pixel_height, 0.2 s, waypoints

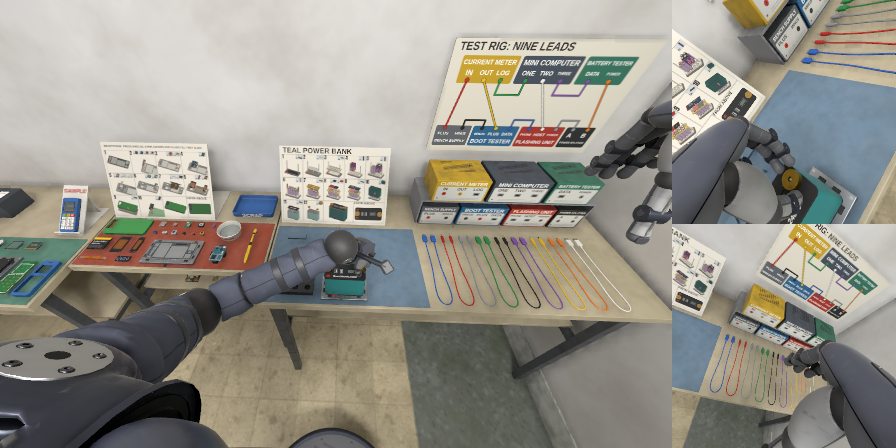R 316 181 223, 0 100 0, 34 0 94, 96, tips 15 -12 123, 21 106 124, 4 106 125, -13 107 122, -28 104 102. L 77 617 428, 0 100 -1, -50 -1 -86, 25, tips 15 -27 124, 23 -67 125, 6 -67 125, -10 -40 65, -22 -40 57. Base. Camera 741, 0 71 70, 100 0 0

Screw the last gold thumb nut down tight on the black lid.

R617194560 L361267122501449500498t500498500i500500500m500502500r500500500l501501502 B500500500
